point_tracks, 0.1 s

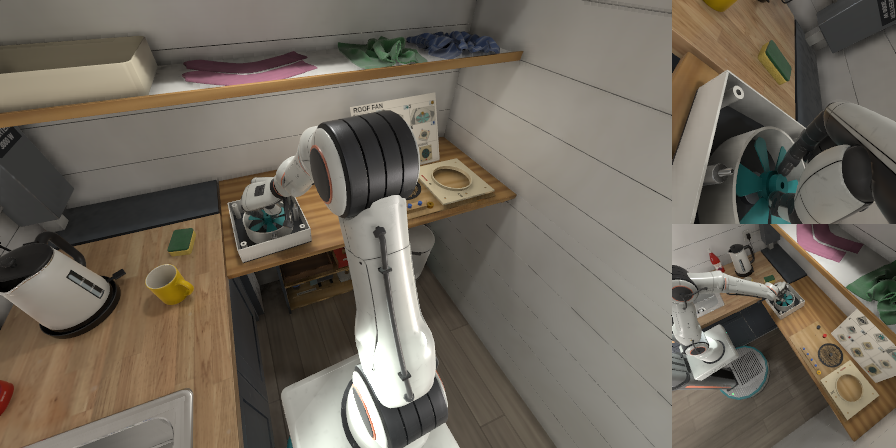R -237 -28 919, 0 32 95, -100 -8 2, 8, tips 19 49 176, 22 93 177, 9 64 89, -14 61 79, -31 60 72. Camera 725, 0 -69 -73
0: (257.2, 200.9, 0.806)
1: (270.7, 215.1, 0.919)
2: (262.7, 214.5, 0.920)
3: (0.019, 0.049, 0.176)
4: (0.022, 0.093, 0.177)
5: (0.009, 0.064, 0.089)
6: (-0.014, 0.061, 0.079)
7: (-0.031, 0.060, 0.072)

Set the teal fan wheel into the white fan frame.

0: (257.6, 202.4, 0.810)
1: (269.8, 216.2, 0.923)
2: (264.2, 215.8, 0.924)
3: (0.020, 0.065, 0.171)
4: (0.024, 0.077, 0.173)
6: (-0.015, 0.061, 0.080)
